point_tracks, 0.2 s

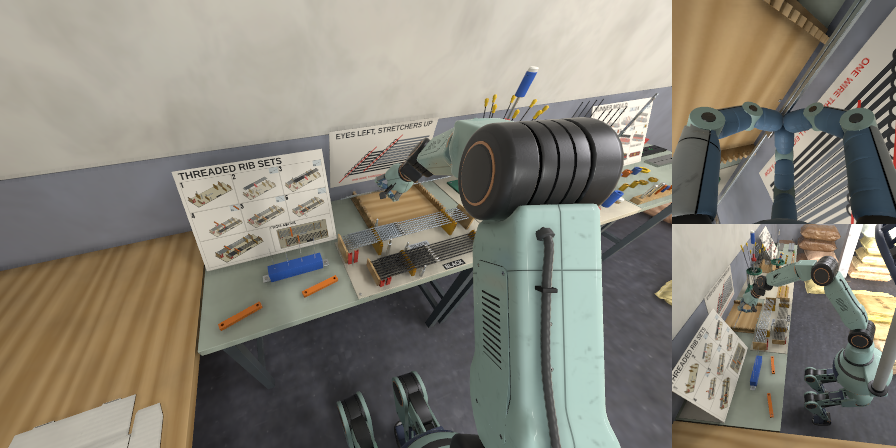R 182 -130 810, -19 15 97, -25 -96 10, 1, tips 0 -10 133, 7 4 133, -7 4 133. Base. Head -18 45. Camera 586, 0 -71 -71
0: (401.0, 175.3, 0.694)
1: (386.1, 189.9, 0.809)
2: (384.5, 184.3, 0.812)
3: (0.000, -0.010, 0.133)
4: (0.007, 0.004, 0.133)
5: (-0.007, 0.004, 0.133)
base: (0.000, 0.000, 0.000)
head: (-0.314, 0.785)

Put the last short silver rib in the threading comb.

0: (405.2, 180.0, 0.652)
1: (389.4, 196.5, 0.766)
2: (387.6, 191.1, 0.769)
3: (0.000, -0.005, 0.130)
4: (0.002, 0.001, 0.129)
5: (-0.002, 0.001, 0.129)
head: (-0.313, 0.785)
